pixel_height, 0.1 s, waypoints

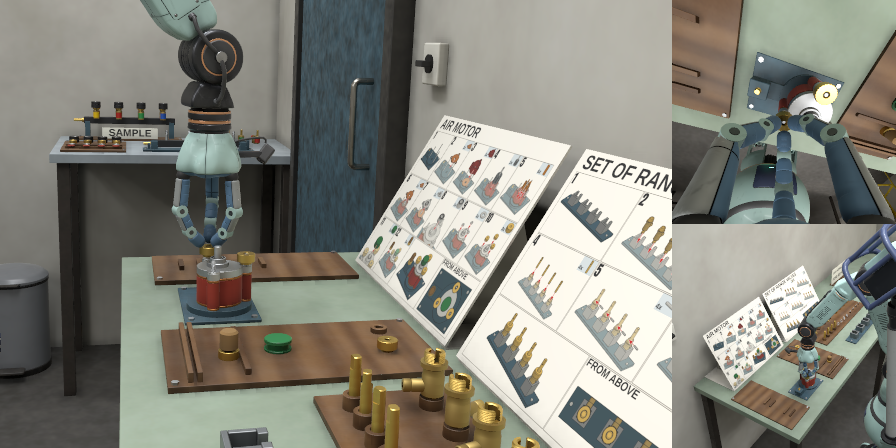R -171 270 1110, 0 100 0, 4 0 -100, 10, tips 0 -12 147, 12 7 147, -12 7 148. Base. Camera 364, 1 22 98, 100 -4 0

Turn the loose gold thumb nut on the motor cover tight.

R208234094500444500498t500500500i499499499m501499499 B500500500
